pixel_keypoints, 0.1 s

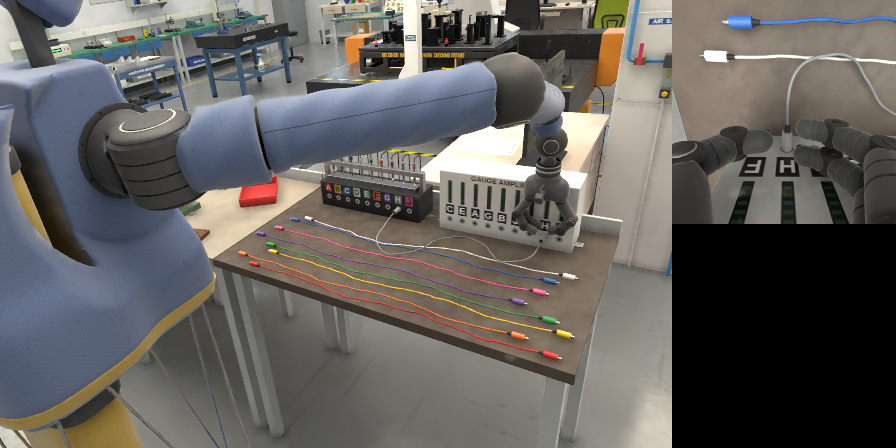R 565 21 1341, 14 85 50, -79 -21 58, 21, tips 0 -22 158, 15 21 160, -15 21 160. Base. Camera 779, -10 -88 -47

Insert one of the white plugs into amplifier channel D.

R711450482716513478699506486t500500500i500500500m500500500 B500500500
